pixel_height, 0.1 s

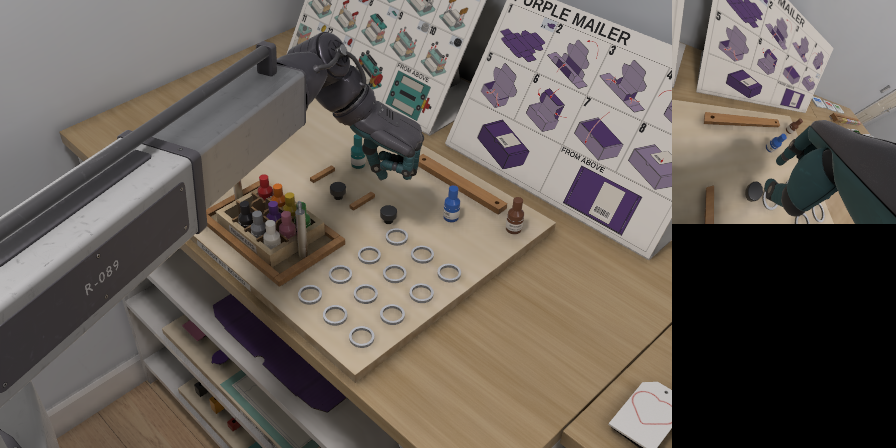R 69 752 953, -1 100 -1, 100 1 -5, 4, tips 21 29 122, 21 67 123, 5 29 74, -9 31 82, -18 33 72. Base. Camera 868, -2 67 75, 100 3 0

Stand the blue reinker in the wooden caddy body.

R428173115500506499499t500500500i500500500m500500501r500500500l500500500 B500500500
